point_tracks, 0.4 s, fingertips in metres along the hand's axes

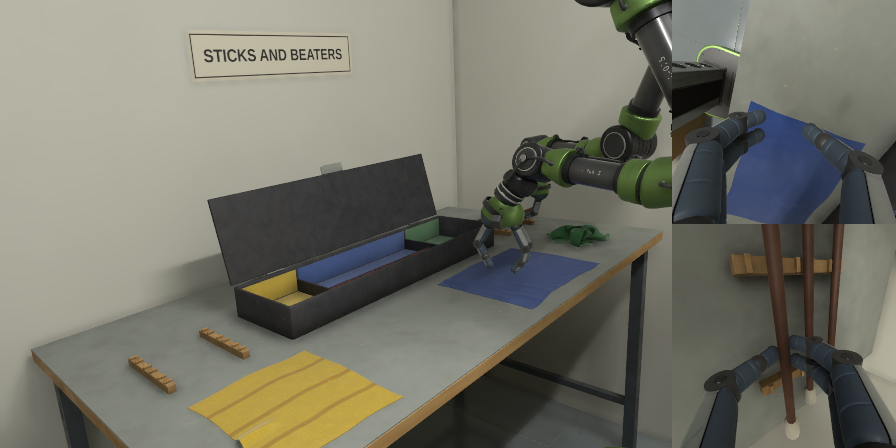R 616 -34 1810, -31 75 59, -62 -63 47, 8, tips 0 -13 145, 12 13 146, -12 13 147. L 369 87 1183, 8 97 24, -85 -5 52, 40, tips 0 29 145, 12 -28 146, -12 -28 147. Base. Camera 1295, -8 -97 -24
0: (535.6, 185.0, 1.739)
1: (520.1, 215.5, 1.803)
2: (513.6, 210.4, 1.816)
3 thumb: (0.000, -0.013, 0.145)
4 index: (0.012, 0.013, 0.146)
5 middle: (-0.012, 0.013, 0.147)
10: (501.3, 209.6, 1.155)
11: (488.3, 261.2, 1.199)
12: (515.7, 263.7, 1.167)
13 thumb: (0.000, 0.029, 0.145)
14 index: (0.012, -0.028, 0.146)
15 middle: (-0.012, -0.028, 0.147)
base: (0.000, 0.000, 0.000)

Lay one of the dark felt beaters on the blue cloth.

0: (535.7, 183.8, 1.738)
1: (519.2, 213.7, 1.804)
2: (514.6, 210.0, 1.813)
3 thumb: (0.000, -0.002, 0.141)
4 index: (0.012, 0.004, 0.143)
5 middle: (-0.012, 0.003, 0.143)
10: (501.2, 209.6, 1.155)
11: (488.3, 261.2, 1.199)
12: (515.6, 263.7, 1.168)
14 index: (0.012, -0.028, 0.147)
